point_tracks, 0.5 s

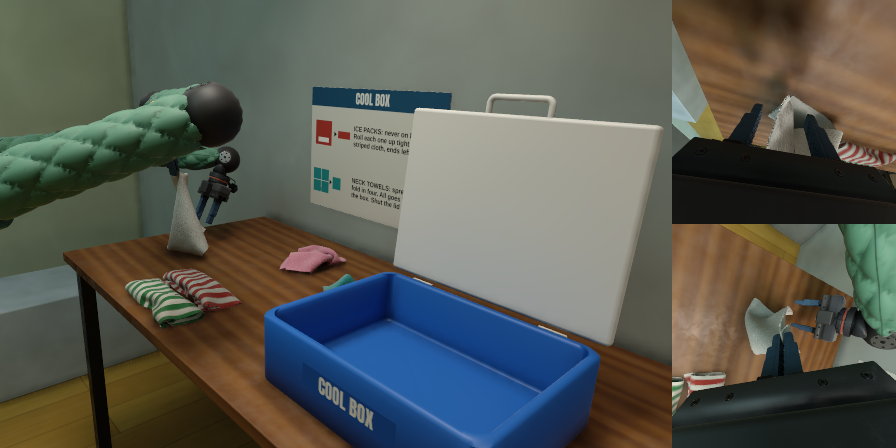R -477 -159 1484, 0 72 69, 28 -66 69, 3. L -435 -19 1651, -35 93 -9, 73 21 -65, 59. Camera 525, 3 -96 -27
0: (163.7, 134.9, 1.401)
1: (171.3, 171.6, 1.476)
2: (175.3, 166.9, 1.492)
10: (216.1, 183.2, 1.661)
11: (209.5, 219.6, 1.625)
12: (196.1, 214.7, 1.676)

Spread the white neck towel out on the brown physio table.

0: (163.7, 134.9, 1.401)
1: (171.6, 171.3, 1.477)
2: (175.0, 167.3, 1.491)
10: (213.0, 191.8, 1.660)
11: (205.9, 228.2, 1.625)
12: (193.1, 223.3, 1.674)
